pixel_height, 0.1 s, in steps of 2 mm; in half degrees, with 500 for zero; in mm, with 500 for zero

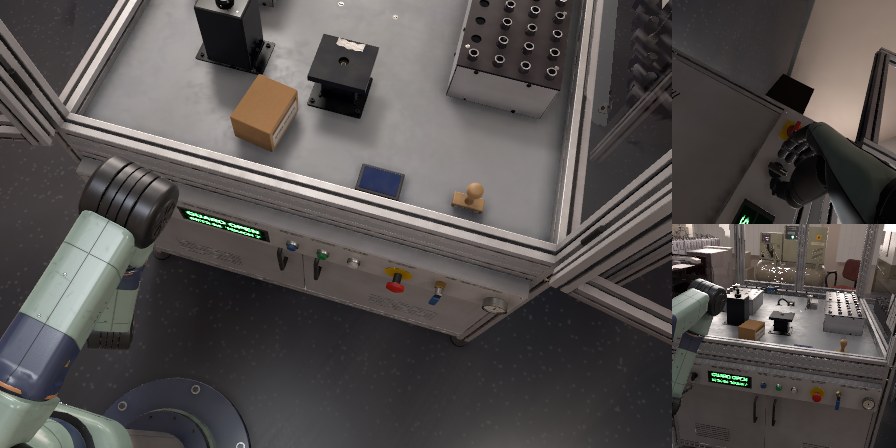R -392 1068 420, 47 30 83, -88 8 47, 29, tips 15 25 124, 21 69 125, 4 69 126, -12 70 122, -27 72 109. Camera 1683, 3 92 39, 100 -3 0

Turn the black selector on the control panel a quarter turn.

R140233308500500500493t500507499i500497500m500497499r500498500l500497500
